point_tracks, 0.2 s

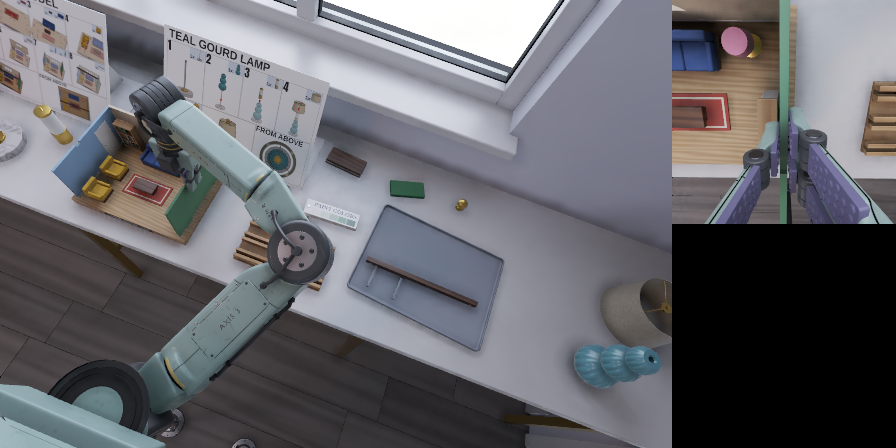R -335 -102 863, -13 43 89, 93 35 -4, 5. Base. Camera 911, 12 -43 -90
0: (176.5, 146.8, 0.756)
1: (184.5, 176.8, 0.863)
2: (194.5, 180.6, 0.863)
base: (0.000, 0.000, 0.000)

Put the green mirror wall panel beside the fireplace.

0: (177.7, 148.1, 0.760)
1: (186.4, 178.2, 0.868)
2: (194.4, 181.2, 0.867)
